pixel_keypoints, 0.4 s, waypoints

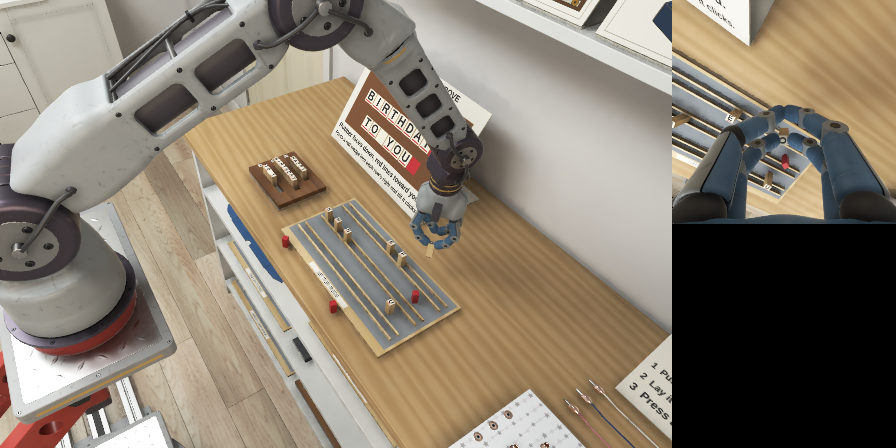R 205 23 1007, 4 63 78, 92 29 -28, 0, tips 18 -4 146, 18 6 147, -18 11 146, -18 -12 146. Base. Camera 834, 1 -70 -72

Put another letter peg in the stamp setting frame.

R566427538554491525563487536t500513493i500479489m500482491r500519491 B500500500
